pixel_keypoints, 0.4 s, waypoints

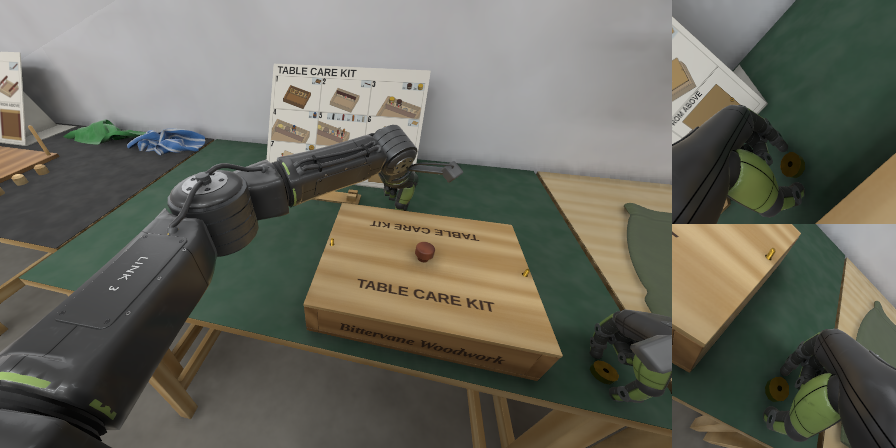R 370 199 390, 1 79 62, 23 -60 77, 25, tips 15 19 124, 15 75 125, 6 43 75, -10 41 66, -22 39 60. L 153 -27 674, 0 78 63, -43 57 -70, 25, tips 15 -19 124, 15 -75 126, 6 -43 74, -10 -40 66, -22 -39 59. Base. Camera 415, 0 -78 -62

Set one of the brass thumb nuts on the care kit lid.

R831637503778742498760689507t500500500i500500500m500500500r500500499l500500499 L573411496562490492567472500t500501500i499499500m500500500r500499500l500500500 B500500500
